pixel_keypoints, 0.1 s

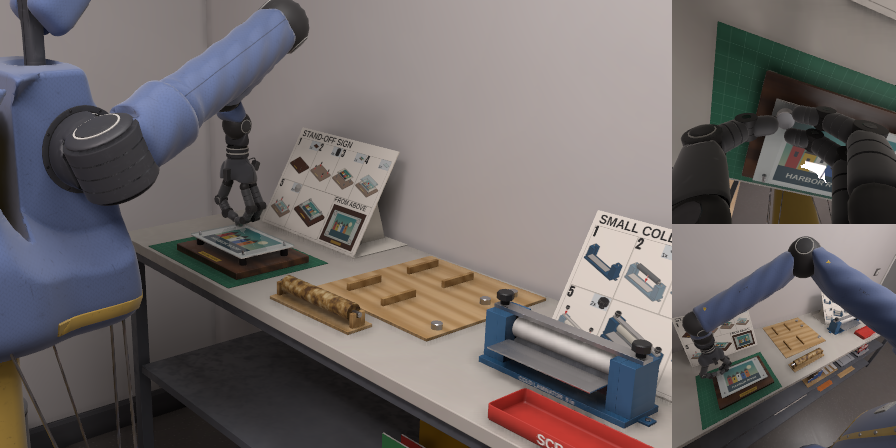R -261 -7 2476, -1 96 29, 79 18 -58, 10, tips 0 -18 158, 15 19 161, -15 11 160. Camera 766, 1 -96 -29

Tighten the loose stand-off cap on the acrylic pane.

R402430501402493501404496501t500503498i500495498m500496499
